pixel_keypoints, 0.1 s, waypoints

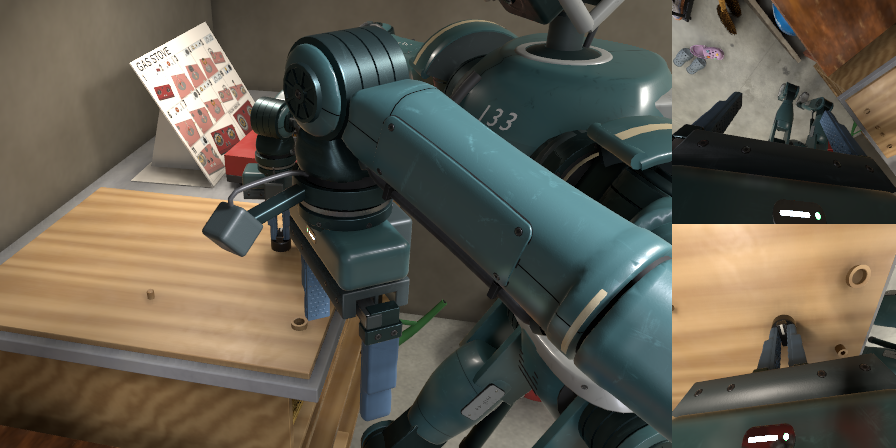R -98 13 1099, 1 88 48, 100 2 -5, 11. L 6 96 483, 0 87 49, -36 -45 82, 110. Base. Camera 586, 0 -88 -48

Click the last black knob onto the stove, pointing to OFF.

R443395500440489500452490500 L508480501478615501541771500 B500500500
